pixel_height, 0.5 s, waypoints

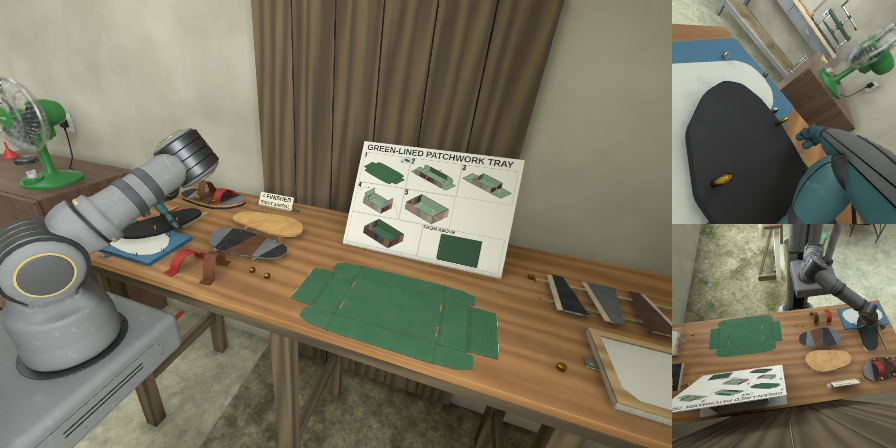R -511 470 902, 4 100 8, -88 0 48, 81, tips 12 -31 89, 18 110 90, 3 110 91. Base. Camera 486, 1 45 89, 100 -3 0

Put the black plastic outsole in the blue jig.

R161224009500500500500t500502502i500497502m500498502 B500500500
